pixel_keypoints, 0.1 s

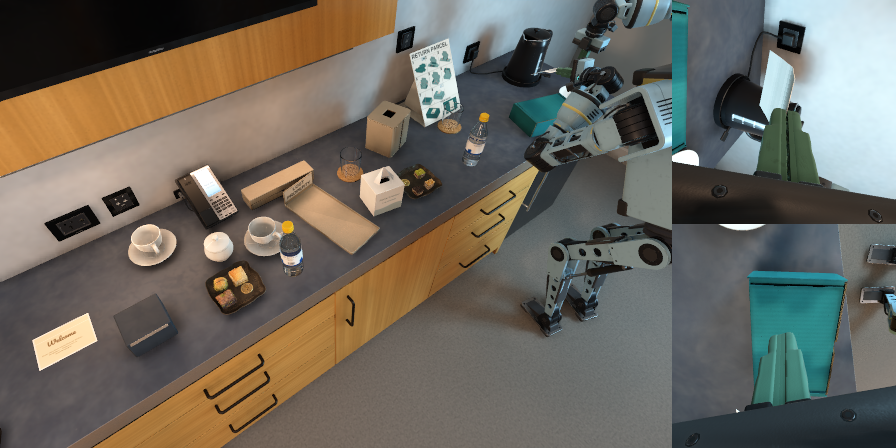R 969 -634 1641, 1 65 76, 57 62 -54, 0. L 849 -578 1561, -33 -46 83, -13 -85 -52, 0. Base. Camera 1082, 0 -65 -76

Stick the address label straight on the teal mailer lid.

R755216500 L751291518725280519724284516 B500500500
